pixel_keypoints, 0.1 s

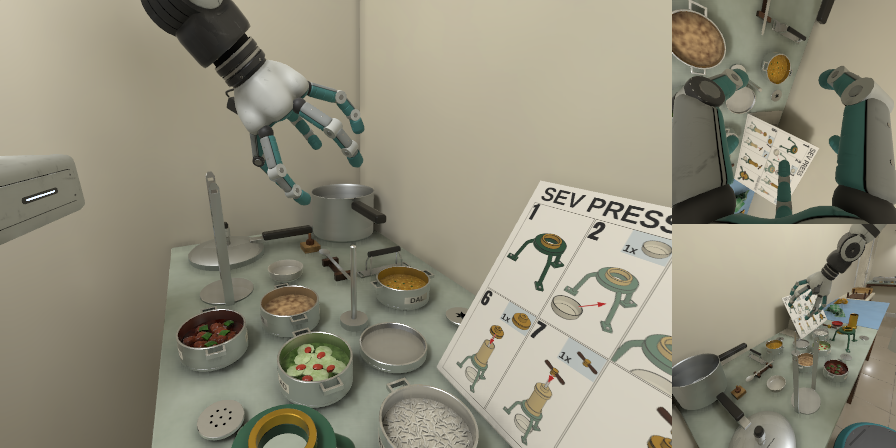R -22 -94 517, 57 62 53, 82 -37 -44, 129, tips 0 -74 147, 69 -22 147, 42 58 147, -42 59 147, -69 -22 147. Base. Camera 373, -2 -95 -33

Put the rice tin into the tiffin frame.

R441326445457472429545378463t500499500i502499500m501503500r498502500l498499500 B500500500
